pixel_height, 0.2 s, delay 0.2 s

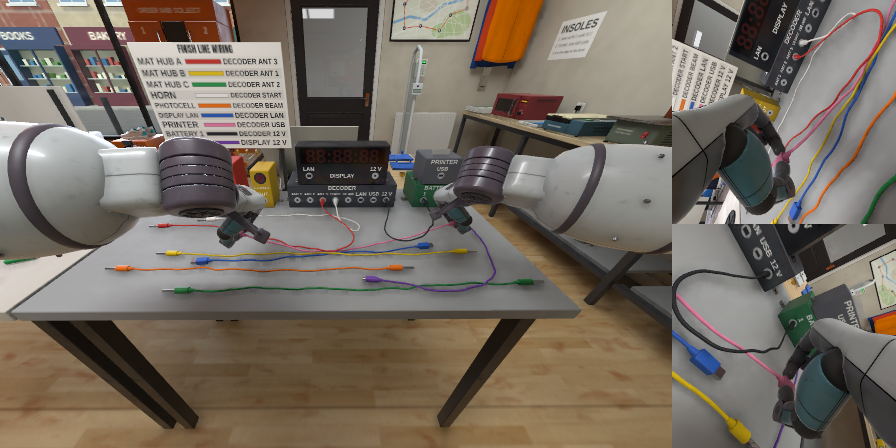R 337 344 526, 47 87 13, -13 -7 99, 2, tips 24 42 133, 27 74 135, 8 56 79. L -227 302 420, -45 87 19, -24 9 -97, 2, tips 24 -42 133, 27 -73 135, 9 -56 79. Base. Head 0 33. Camera 395, 0 55 84, 100 0 0

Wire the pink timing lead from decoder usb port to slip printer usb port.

R457216074500466501498t502511495i502489495m500500500 L251220128499531499498t502488494i502512494m500500500 B500500500
